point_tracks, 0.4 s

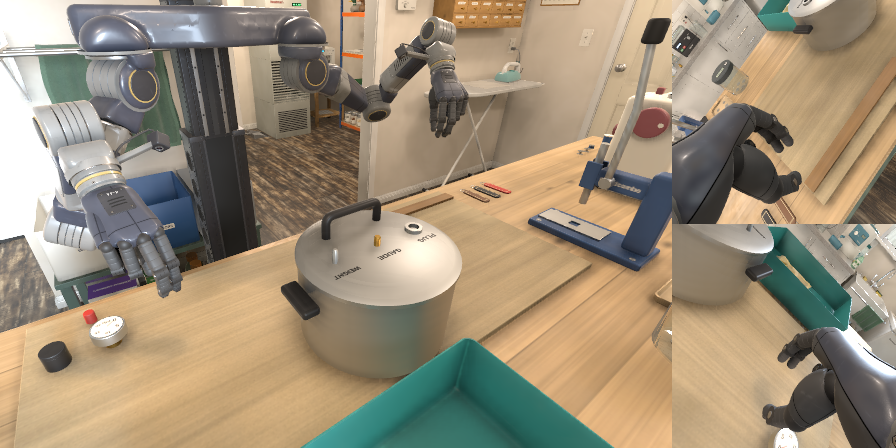R -260 76 521, 7 89 45, 72 26 -64, 56, tips 15 13 125, 24 83 126, 6 83 125, -10 40 66, -21 39 59. L 257 -239 899, -1 86 51, -16 -50 85, 31, tips 15 -24 124, 24 -70 126, 6 -70 126, -10 -40 66, -21 -39 60. Base. Camera 450, 0 -86 -50
0: (129.9, 199.4, 0.468)
1: (147.2, 266.2, 0.546)
2: (167.8, 284.8, 0.497)
3: (0.015, 0.013, 0.125)
4: (0.024, 0.083, 0.126)
5: (0.006, 0.083, 0.125)
6: (-0.010, 0.040, 0.066)
7: (-0.021, 0.039, 0.059)
10: (444.6, 77.1, 0.838)
11: (432.8, 125.3, 0.921)
12: (441.0, 130.9, 0.877)
13: (0.015, -0.024, 0.124)
14: (0.024, -0.070, 0.126)
15: (0.006, -0.070, 0.126)
16: (-0.010, -0.040, 0.066)
17: (-0.021, -0.039, 0.060)
base: (0.000, 0.000, 0.000)

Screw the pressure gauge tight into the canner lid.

0: (75.7, 237.6, 0.458)
1: (95.9, 295.4, 0.540)
2: (117.1, 320.9, 0.495)
3: (0.015, 0.009, 0.125)
4: (0.024, 0.084, 0.126)
5: (0.006, 0.084, 0.125)
7: (-0.021, 0.039, 0.060)
10: (444.5, 77.0, 0.838)
11: (432.7, 125.2, 0.921)
12: (441.0, 130.9, 0.877)
16: (-0.010, -0.040, 0.065)
17: (-0.022, -0.039, 0.059)
